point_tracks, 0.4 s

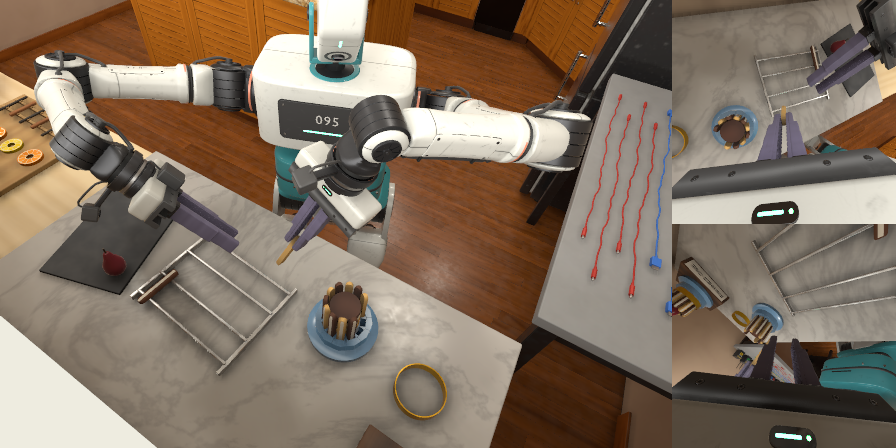R -188 25 694, 66 54 52, -26 -49 83, 27. L -64 24 650, -44 52 73, -66 -74 13, 9. Base. Camera 1618, 5 -63 -77
0: (168.0, 198.2, 0.631)
1: (228.6, 244.5, 0.674)
2: (227.8, 230.5, 0.713)
10: (327.3, 196.0, 0.562)
11: (290.4, 230.9, 0.652)
12: (301.7, 243.9, 0.648)
base: (0.000, 0.000, 0.000)

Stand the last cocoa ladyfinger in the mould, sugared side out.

0: (153.2, 204.2, 0.628)
1: (217.1, 244.0, 0.687)
2: (202.6, 243.5, 0.718)
10: (341.9, 205.2, 0.547)
11: (314.0, 241.7, 0.645)
12: (315.1, 256.0, 0.630)
